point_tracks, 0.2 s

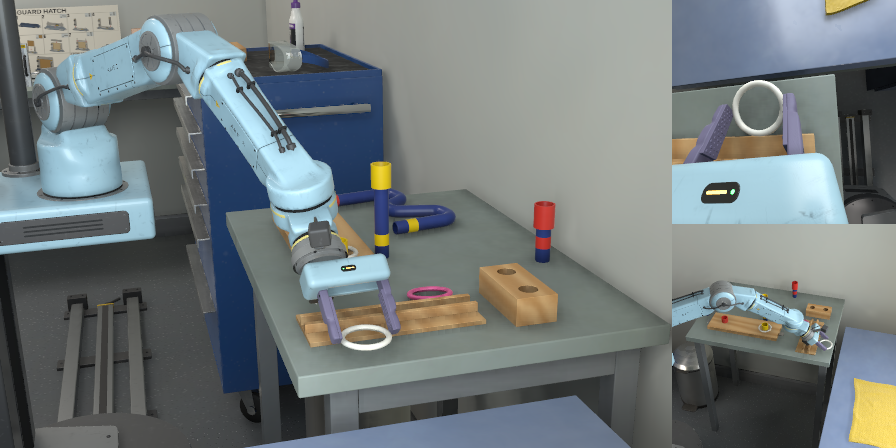R 4 127 1013, 25 85 -47, -95 12 -29, 61. Base. Camera 461, -3 -95 -30
0: (314.6, 242.9, 1.069)
1: (371.0, 325.1, 1.025)
2: (305.5, 335.6, 1.001)
base: (0.000, 0.000, 0.000)

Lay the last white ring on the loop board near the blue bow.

0: (308.4, 214.2, 1.059)
1: (368.3, 293.8, 1.017)
2: (306.7, 304.7, 0.989)
